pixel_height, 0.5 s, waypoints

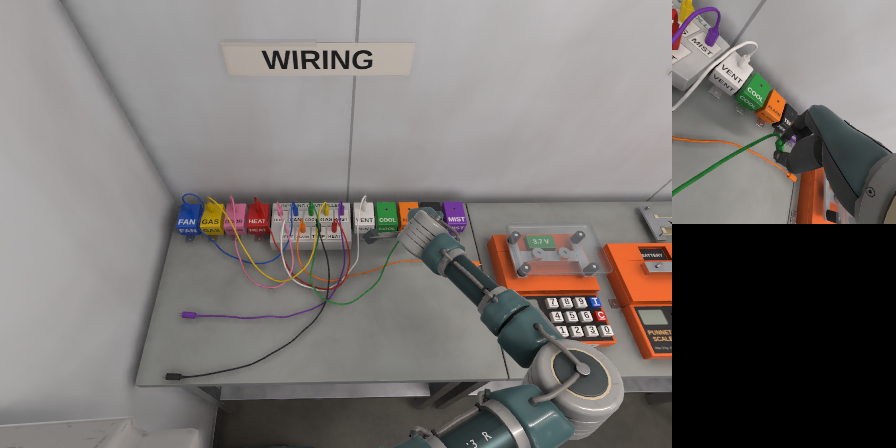R 210 802 474, 25 97 -2, 9 0 100, 2, tips 15 35 124, 16 59 126, 6 45 63, -10 43 56, -22 42 51. Base. Camera 910, 1 84 54, 100 -1 0

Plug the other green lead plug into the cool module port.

R398203127507502570498t502516495i502484494m500500500r500500500l501499500 B500500500
